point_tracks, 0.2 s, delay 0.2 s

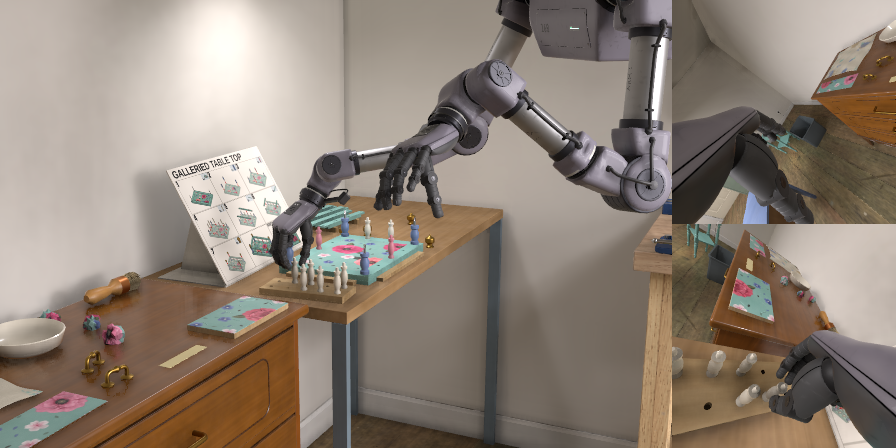R -95 86 1988, 1 97 23, -84 13 -52, 24, tips 15 27 125, 22 66 125, 5 66 126, -11 40 66, -27 38 60. L 118 -27 1369, -3 99 -13, 77 11 62, 96, tips 15 12 123, 26 -105 124, 5 -106 125, -16 -106 122, -40 -102 103. Base. Camera 604, -1 -97 -23
0: (292.0, 209.4, 1.961)
1: (301.5, 259.6, 2.000)
2: (284.7, 262.5, 1.977)
3: (0.015, 0.027, 0.125)
4: (0.022, 0.066, 0.125)
5: (0.005, 0.066, 0.126)
6: (-0.011, 0.040, 0.066)
7: (-0.027, 0.038, 0.060)
10: (412.1, 130.4, 1.385)
11: (436.3, 209.8, 1.406)
12: (382.9, 200.8, 1.333)
13: (0.015, 0.012, 0.123)
14: (0.026, -0.105, 0.124)
15: (0.005, -0.106, 0.125)
16: (-0.016, -0.106, 0.122)
17: (-0.040, -0.102, 0.103)
base: (0.000, 0.000, 0.000)

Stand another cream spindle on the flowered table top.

0: (292.2, 209.5, 1.960)
1: (298.5, 260.2, 1.995)
2: (287.9, 262.1, 1.980)
3: (0.015, 0.037, 0.125)
4: (0.021, 0.058, 0.126)
5: (0.005, 0.057, 0.126)
7: (-0.027, 0.038, 0.059)
